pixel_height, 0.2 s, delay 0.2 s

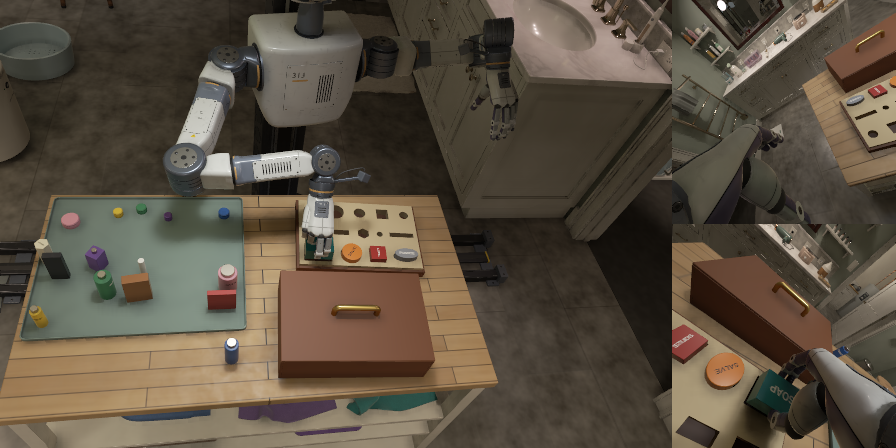R 124 1077 795, -1 100 0, 5 0 -100, 43, tips 14 18 124, 24 76 125, 6 76 125, -11 43 56, -22 42 51. L 532 854 1085, 0 100 0, -34 0 94, 96, tips 15 12 123, 21 -106 124, 4 -106 125, -13 -107 122, -28 -104 102. Base. Camera 1153, 12 77 62, 99 -15 0

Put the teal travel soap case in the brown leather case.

R318246061500500500485t502515498i499492499m500492498r500500500l501499501 L484120299
